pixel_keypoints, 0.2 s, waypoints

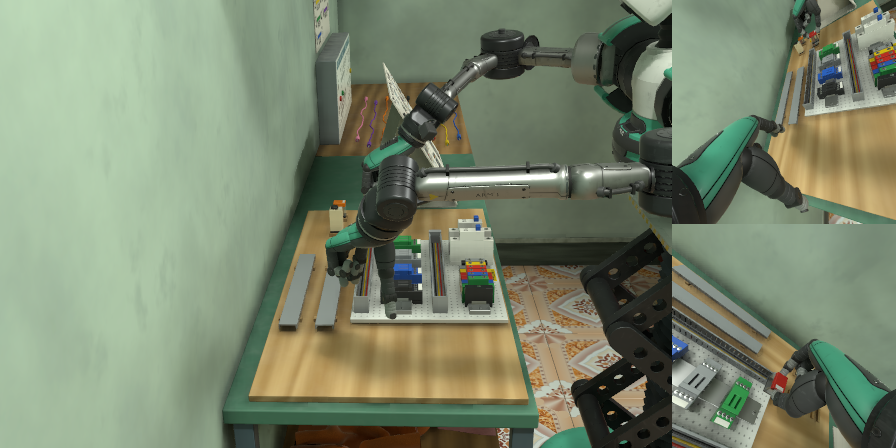R 92 -41 1547, 4 92 38, -100 0 9, 11, tips 16 28 124, 16 64 125, 7 44 63, -10 41 57, -22 41 52. L 47 98 1118, 4 92 39, 47 32 -82, 96, tips 15 12 123, 24 -104 125, 6 -106 125, -10 -40 66, -21 -39 60. Base. Camera 664, -5 -93 -38

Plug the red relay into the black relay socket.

R557424383563521387553521386t502520493i503480493m500501499r500502499l500500500 L530485501553627500512578500t500500500i499499500m500500500r500499498l500500499 B500500500
